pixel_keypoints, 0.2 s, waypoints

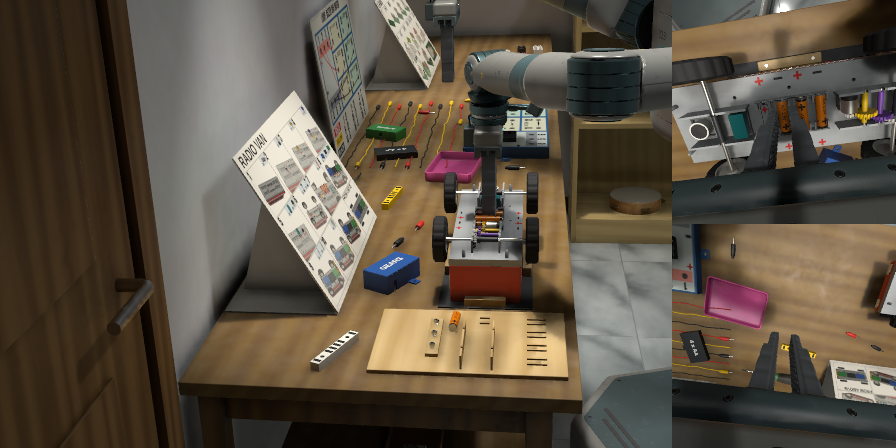R 244 -323 2164, 6 93 36, -18 36 -91, 16. L 284 -29 1844, 6 93 36, -18 36 -91, 17. Base. Camera 760, -6 -93 -36

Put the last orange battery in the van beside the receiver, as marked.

R609195500611275500610280500 L648364483647465481650451486 B500500500
